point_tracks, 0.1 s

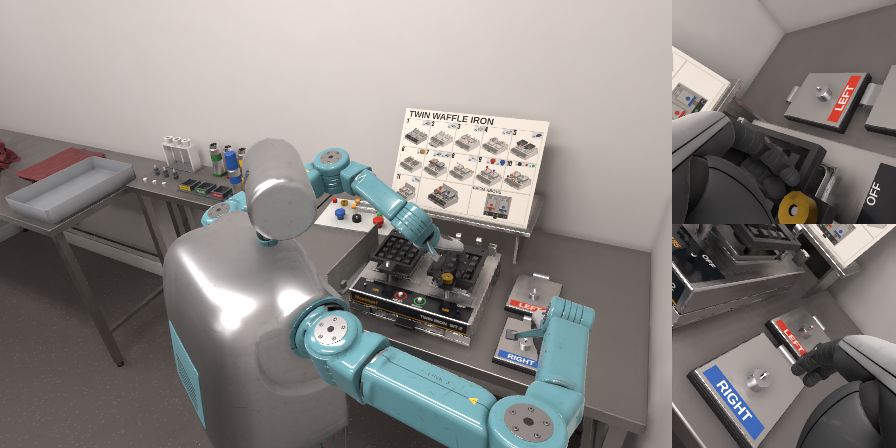R 425 269 991, 9 84 54, 29 -54 79, 96, tips 15 -24 117, 21 117 118, 4 117 118. L 276 128 1165, 9 84 54, -83 36 -43, 38, tips 15 -20 124, 24 -73 126, 7 -73 125. Base. Camera 909, -9 -84 -54
0: (546.1, 309.1, 0.927)
1: (539.2, 373.3, 0.945)
2: (536.2, 331.5, 1.037)
3: (0.015, -0.024, 0.117)
4: (0.021, 0.117, 0.118)
5: (0.004, 0.117, 0.118)
10: (448.9, 234.6, 1.101)
11: (438.2, 279.6, 1.153)
12: (455.3, 270.1, 1.178)
13: (0.015, -0.020, 0.124)
14: (0.024, -0.073, 0.126)
15: (0.007, -0.073, 0.125)
base: (0.000, 0.000, 0.000)

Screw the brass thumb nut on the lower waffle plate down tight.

0: (546.2, 309.2, 0.927)
1: (539.2, 373.4, 0.945)
2: (536.2, 331.6, 1.037)
3: (0.014, -0.023, 0.117)
5: (0.004, 0.118, 0.119)
10: (448.5, 235.0, 1.101)
11: (441.0, 281.6, 1.146)
12: (451.8, 268.9, 1.183)
14: (0.024, -0.073, 0.125)
